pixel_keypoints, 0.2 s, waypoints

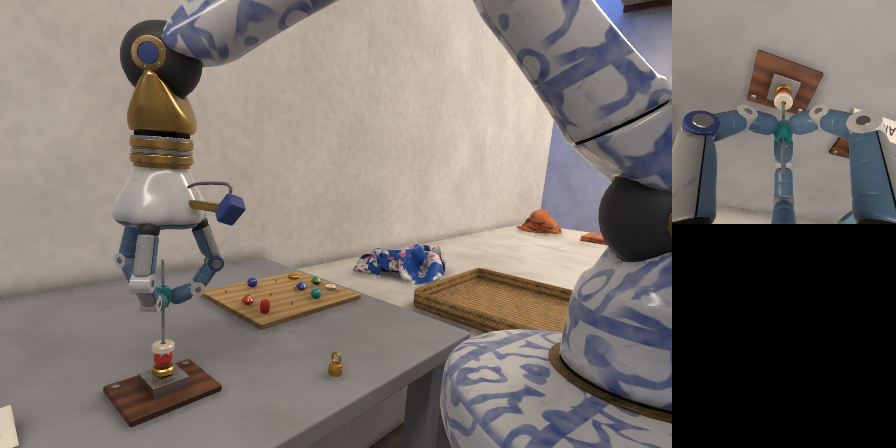R -188 88 440, -7 98 16, -82 3 -58, 12, tips 0 -15 132, 13 6 132, -12 6 132. Base. Camera 272, 7 -98 -16

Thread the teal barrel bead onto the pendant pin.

R327490510336650501316654517t500504497i494497496m506497496 B500500500
